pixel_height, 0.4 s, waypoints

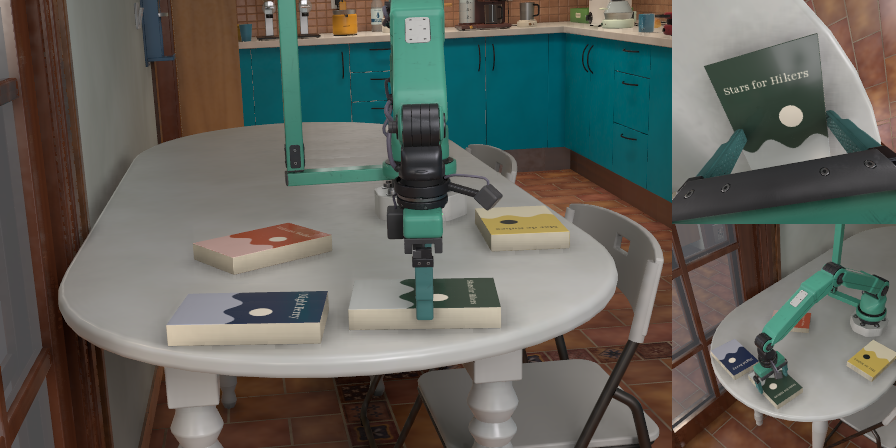R 98 386 1201, 1 99 11, -8 11 -99, 110. Camera 420, -1 24 97, 100 4 0

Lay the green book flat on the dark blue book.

R424297021498500500494
